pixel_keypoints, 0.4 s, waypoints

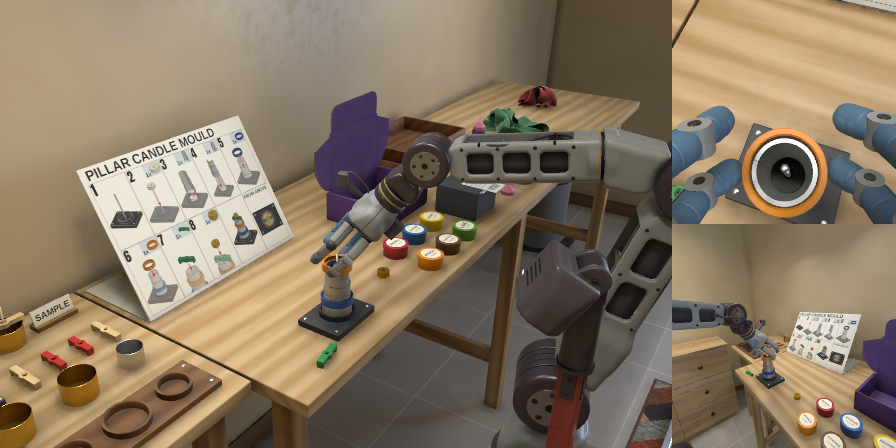R -8 54 1182, -62 62 47, 27 -40 88, 58, tips 19 -37 147, 18 37 146, -18 35 147, -18 -34 146. Base. Camera 695, 0 -90 -43

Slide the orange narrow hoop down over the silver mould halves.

R539466493489546491501516495t500500500i500500500m500502500r500498501 B500500500
